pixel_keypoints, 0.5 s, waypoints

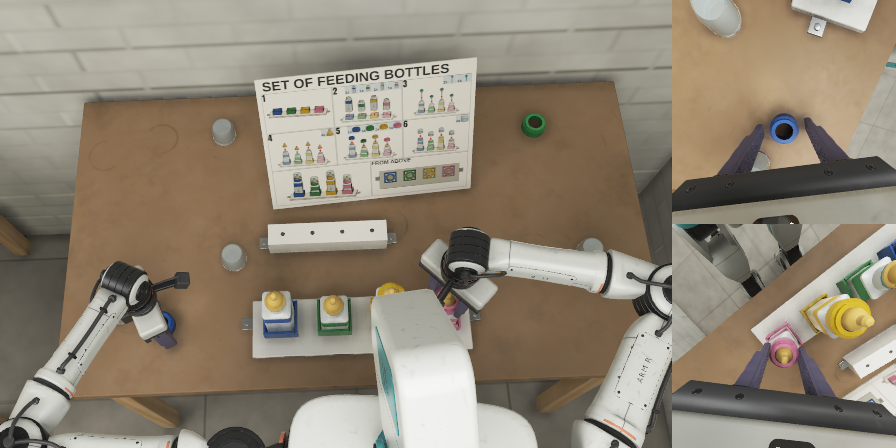R 206 140 1377, 1 38 93, -73 -63 27, 50. L -344 197 1471, 2 38 92, 45 82 -35, 76. Base. Camera 1446, -1 -38 -93

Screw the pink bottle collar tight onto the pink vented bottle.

R618582500606634499613589501 L311622500 B500500500
